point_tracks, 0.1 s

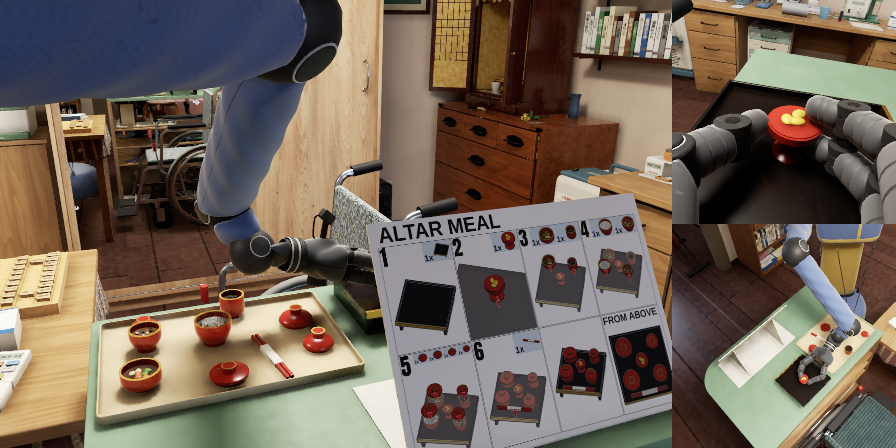R 95 74 1083, 88 11 47, 43 23 -87, 25, tips 0 -23 176, 15 26 178, -15 24 178. Base. Camera 502, 0 -95 -33
0: (328.9, 257.7, 1.028)
1: (380.3, 259.5, 1.103)
2: (392.7, 266.7, 1.064)
3: (0.000, -0.023, 0.176)
4: (0.015, 0.026, 0.178)
5: (-0.015, 0.024, 0.178)
base: (0.000, 0.000, 0.000)

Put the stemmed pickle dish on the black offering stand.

0: (329.0, 258.6, 1.028)
1: (382.3, 261.5, 1.097)
2: (390.7, 266.4, 1.071)
3: (0.000, -0.019, 0.175)
4: (0.015, 0.022, 0.177)
5: (-0.015, 0.021, 0.177)
